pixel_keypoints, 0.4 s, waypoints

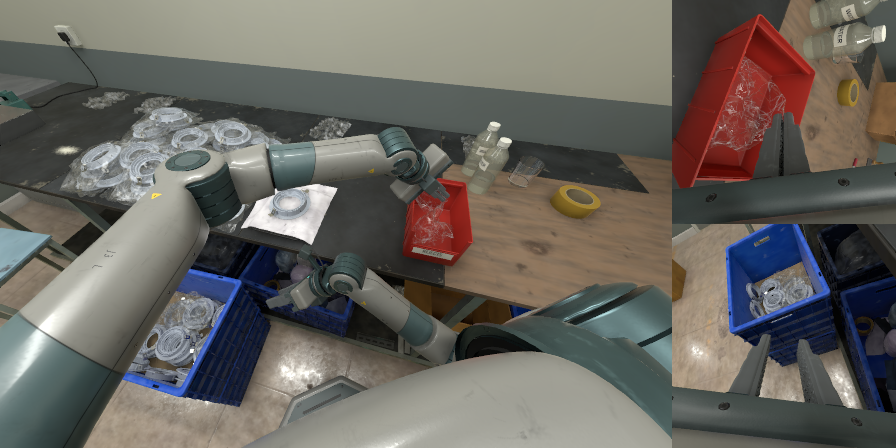R -161 205 659, -72 38 58, 49 -31 82, 36. L 283 -77 634, 67 23 71, 63 -67 -38, 2. Camera 1504, 0 -64 -77

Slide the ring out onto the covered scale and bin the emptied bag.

R469594500 L587457545603475553598481546
